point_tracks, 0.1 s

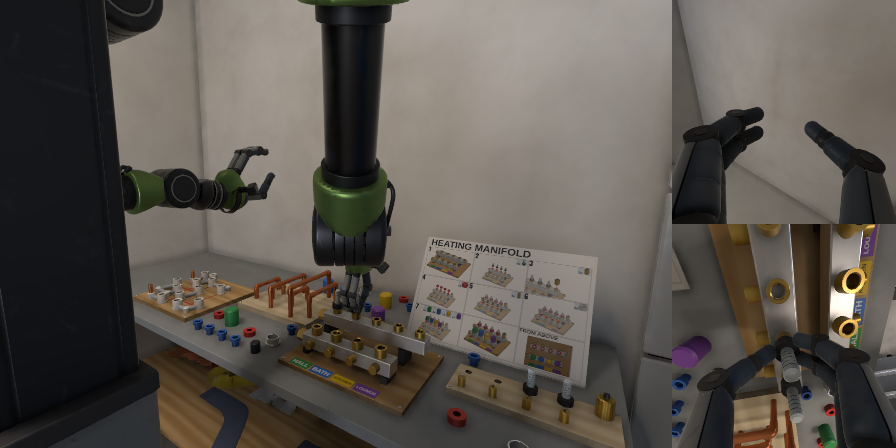R 56 212 915, -6 99 9, -59 4 -80, 17, tips 0 -16 144, 12 17 146, -12 18 146. L -168 -137 824, 51 -58 64, 26 81 52, 44, tips 0 31 145, 12 -30 147, -12 -30 147. Base. Camera 481, 0 -99 -17
0: (359.2, 259.0, 0.904)
1: (360.1, 302.6, 0.930)
2: (352.3, 305.8, 0.900)
3: (0.000, -0.016, 0.144)
4: (0.012, 0.017, 0.146)
5: (-0.012, 0.018, 0.146)
10: (227.5, 191.1, 0.748)
11: (268.4, 176.6, 0.841)
12: (258.3, 152.1, 0.807)
13: (0.000, 0.031, 0.145)
14: (0.012, -0.030, 0.147)
15: (-0.012, -0.030, 0.147)
base: (0.000, 0.000, 0.000)

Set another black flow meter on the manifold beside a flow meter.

0: (361.2, 260.5, 0.896)
1: (360.9, 305.2, 0.916)
2: (352.9, 305.3, 0.910)
3: (0.000, 0.010, 0.131)
4: (0.012, -0.006, 0.136)
5: (-0.012, -0.006, 0.135)
10: (227.6, 191.1, 0.748)
11: (268.4, 176.6, 0.841)
12: (258.3, 152.0, 0.807)
13: (0.000, 0.032, 0.145)
base: (0.000, 0.000, -0.001)
